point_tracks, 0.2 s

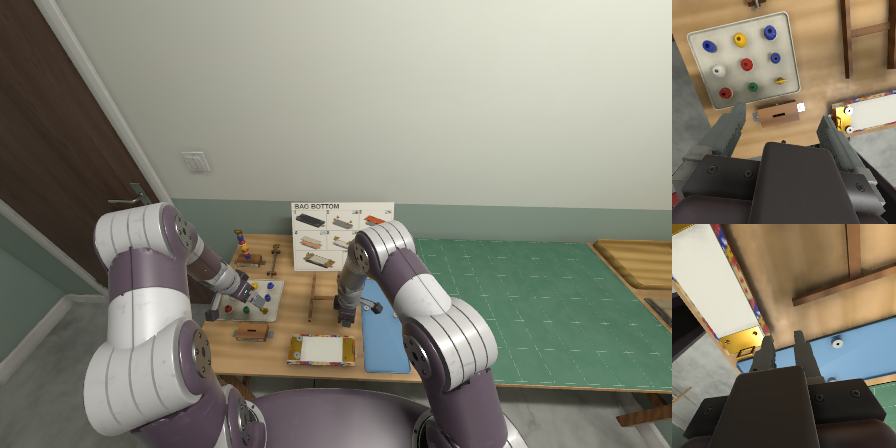R 39 320 827, -1 73 68, 18 -67 72, 27. L -279 231 773, 11 55 83, 91 28 -31, 94. Base. Camera 890, 0 -72 -69
0: (348.0, 299.5, 0.745)
1: (345.4, 324.7, 0.810)
2: (347.5, 311.5, 0.844)
10: (228.6, 283.2, 0.673)
11: (261.3, 303.1, 0.755)
12: (232.4, 289.7, 0.790)
base: (0.000, 0.000, 0.000)

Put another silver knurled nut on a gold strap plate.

0: (364.3, 295.1, 0.757)
1: (361.1, 320.4, 0.821)
2: (362.0, 307.5, 0.855)
10: (228.7, 283.2, 0.673)
11: (261.3, 303.1, 0.756)
12: (232.4, 289.6, 0.790)
